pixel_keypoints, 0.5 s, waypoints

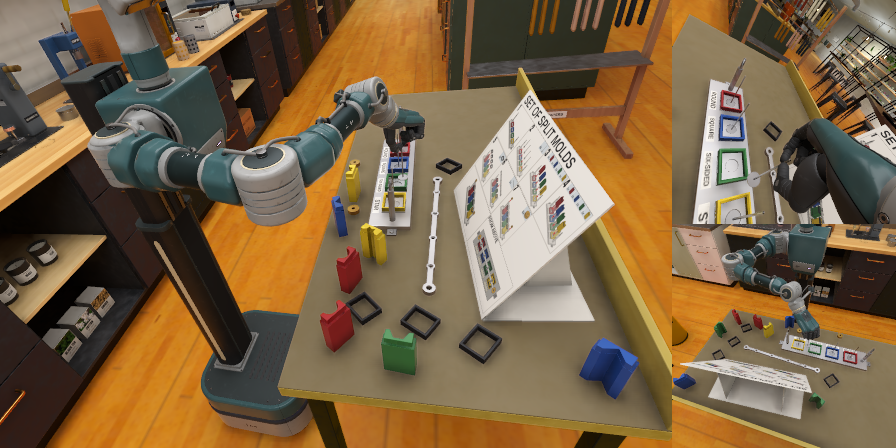R 167 -187 958, 24 69 68, 68 -62 39, 0, tips 18 38 106, 20 52 108, 6 43 70, -10 41 62, -22 39 56. Base. Camera 1481, -14 -77 -62

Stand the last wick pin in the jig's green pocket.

R553329564558392560561386559t500502499i500498499m500500500r500500500l500500500
